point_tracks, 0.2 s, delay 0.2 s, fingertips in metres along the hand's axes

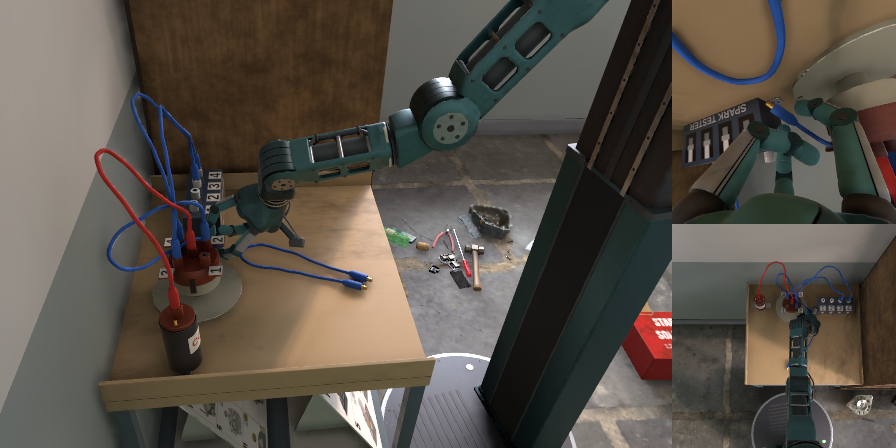R -215 32 1016, -72 53 45, -53 -1 -84, 34, tips 0 30 107, 20 12 153, -20 12 153. Base. Camera 705, 5 -79 -62
0: (262.7, 204.7, 0.962)
1: (231.0, 239.4, 1.039)
2: (210.7, 240.0, 0.993)
3 thumb: (0.000, 0.030, 0.107)
4 index: (0.020, 0.012, 0.153)
5 middle: (-0.020, 0.012, 0.153)
base: (0.000, 0.000, 0.000)

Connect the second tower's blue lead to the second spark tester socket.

0: (262.1, 207.3, 0.964)
1: (230.0, 241.1, 1.041)
2: (209.7, 241.5, 0.996)
3 thumb: (0.000, 0.030, 0.106)
4 index: (0.020, 0.011, 0.153)
5 middle: (-0.020, 0.011, 0.153)
